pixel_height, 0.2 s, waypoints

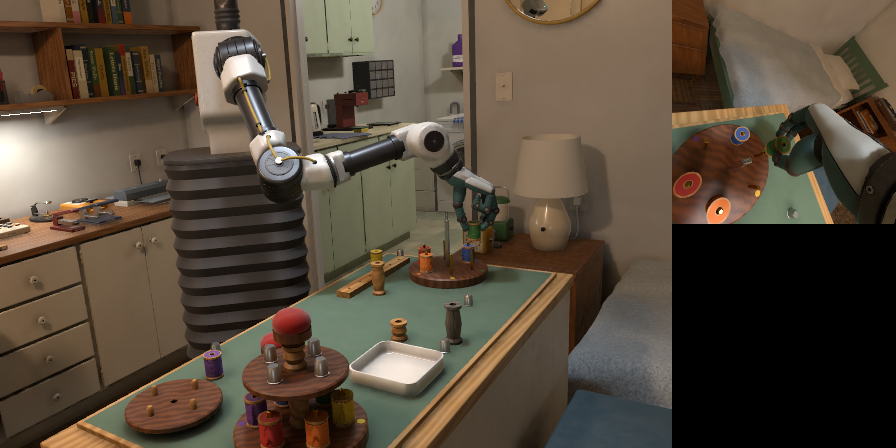R 281 342 1312, 0 100 0, 98 0 18, 22, tips 15 29 124, 24 66 125, 6 64 126, -10 43 56, -22 41 51. Base. Camera 479, -2 24 97, 100 7 0

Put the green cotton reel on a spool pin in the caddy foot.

R471227127501499500485t501511497i499493498m500496498r500500500l501499500 B500500500
